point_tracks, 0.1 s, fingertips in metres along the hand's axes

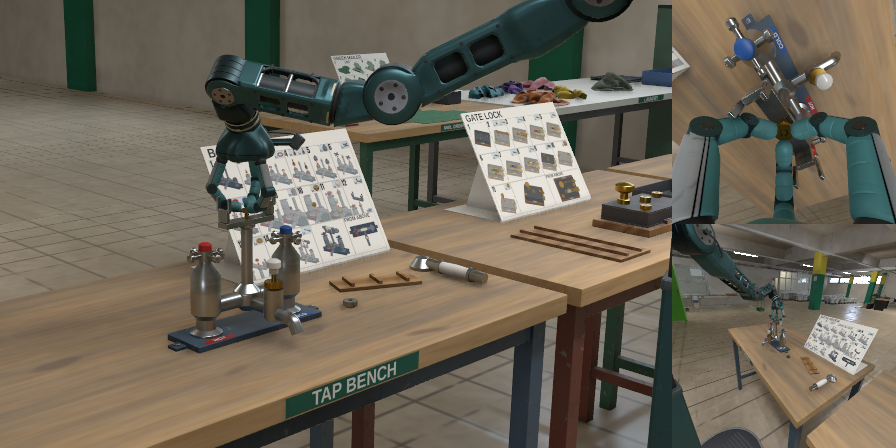R -155 -20 1743, -2 97 24, -27 22 -94, 16, tips 0 -17 136, 15 9 136, -13 7 136. Base. Camera 1465, 1 -97 -24
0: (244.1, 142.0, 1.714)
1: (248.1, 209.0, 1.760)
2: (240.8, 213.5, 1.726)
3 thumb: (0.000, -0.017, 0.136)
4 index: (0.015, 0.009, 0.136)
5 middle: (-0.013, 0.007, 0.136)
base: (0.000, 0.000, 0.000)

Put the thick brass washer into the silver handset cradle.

0: (244.1, 144.1, 1.715)
1: (246.6, 211.9, 1.754)
2: (242.3, 214.6, 1.734)
3 thumb: (0.000, -0.014, 0.135)
4 index: (0.011, 0.007, 0.134)
5 middle: (-0.010, 0.006, 0.134)
